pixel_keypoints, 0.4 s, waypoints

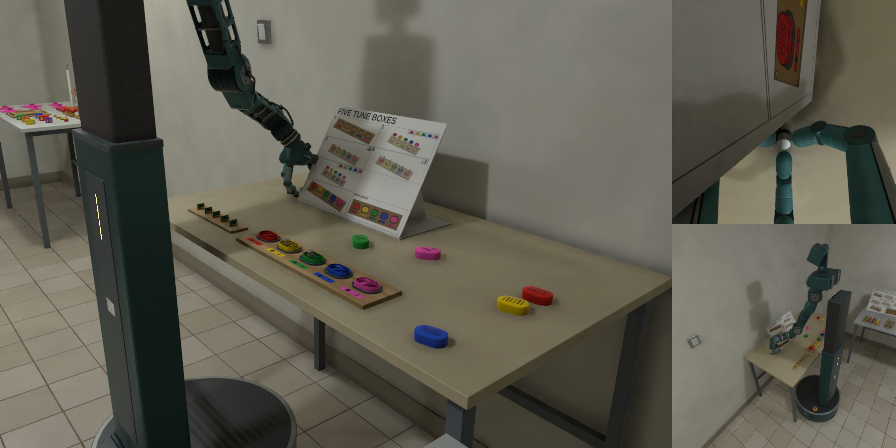R -118 -93 1775, 0 95 32, -99 4 -14, 22, tips 0 -19 136, 16 9 136, -17 10 136. Base. Camera 495, 0 -95 -32

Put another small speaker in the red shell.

R459394500465452499455453501t500509500i493496500m507496500
